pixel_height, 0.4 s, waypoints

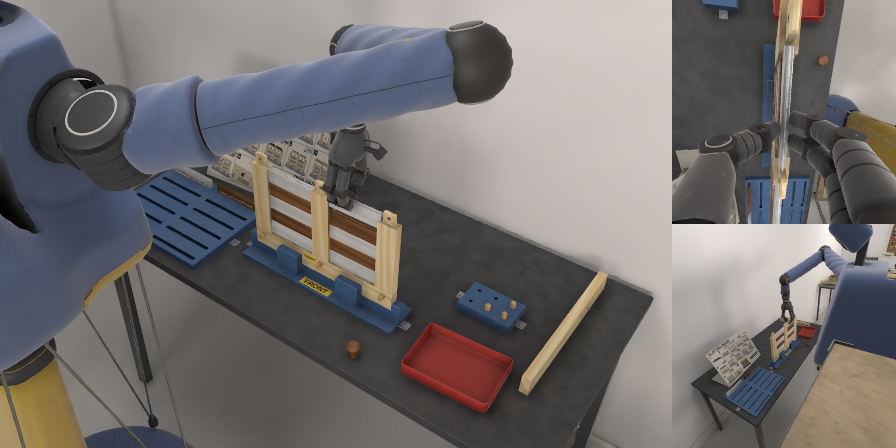R 30 1043 1344, -4 100 -8, -60 -9 -80, 5, tips 0 -14 176, 15 13 178, -15 13 178. Base. Camera 1331, 0 64 77, 100 0 0

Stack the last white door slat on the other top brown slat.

R346202274500500500495t500514493i500489496m500489495 B500500500
